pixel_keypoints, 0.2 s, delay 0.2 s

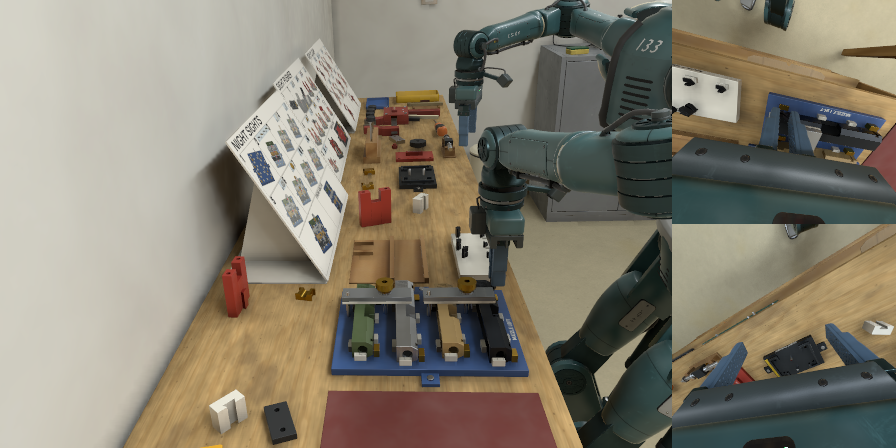R 318 -217 1397, 6 91 41, -35 40 -84, 110. L 254 80 912, 5 91 40, -8 40 -91, 14. Base. Camera 510, -6 -91 -41

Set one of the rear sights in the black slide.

R631290500 L663471501662587493656565508 B500500500
